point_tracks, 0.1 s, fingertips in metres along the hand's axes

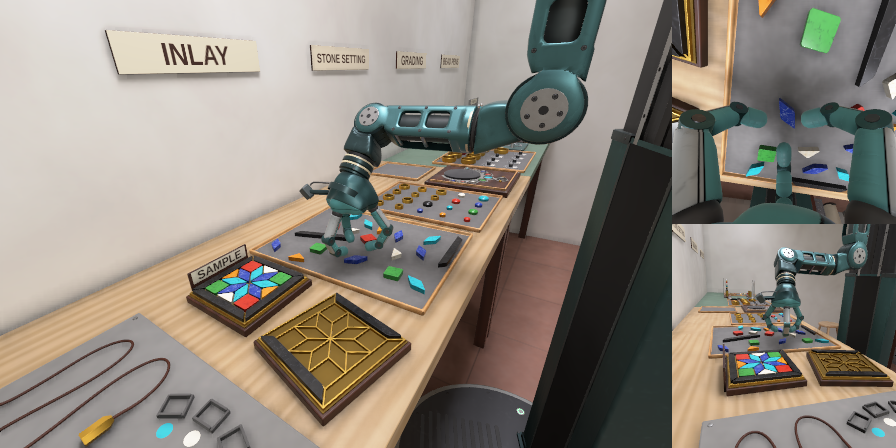R 38 51 647, 7 90 42, 73 -33 60, 43, tips 0 -30 137, 26 15 136, -26 15 136. Base. Camera 352, -5 -91 -41
0: (350.7, 192.3, 0.596)
1: (342.4, 254.2, 0.628)
2: (364.0, 242.3, 0.666)
3 thumb: (0.000, -0.030, 0.137)
4 index: (0.026, 0.015, 0.136)
5 middle: (-0.026, 0.015, 0.136)
base: (0.000, 0.000, 0.000)

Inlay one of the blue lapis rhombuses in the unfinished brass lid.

0: (352.5, 194.3, 0.602)
1: (342.5, 255.3, 0.634)
2: (365.3, 244.6, 0.669)
3 thumb: (0.000, -0.029, 0.137)
4 index: (0.025, 0.015, 0.136)
5 middle: (-0.026, 0.015, 0.137)
